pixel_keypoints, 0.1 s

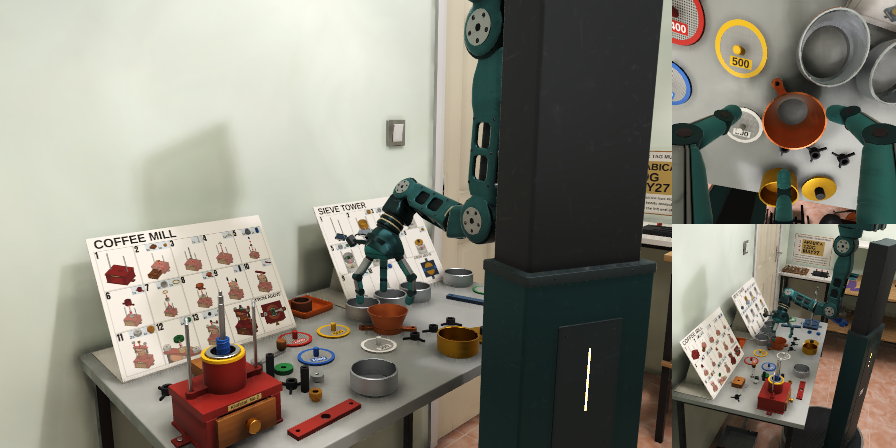R 114 166 1241, 1 99 17, 90 -9 43, 109, tips 0 -63 152, 54 31 152, -55 32 152. Base. Camera 481, -2 -98 -18

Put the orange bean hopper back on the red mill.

R550531509524610511575598509t500500500i500500500m500500500 B500500500
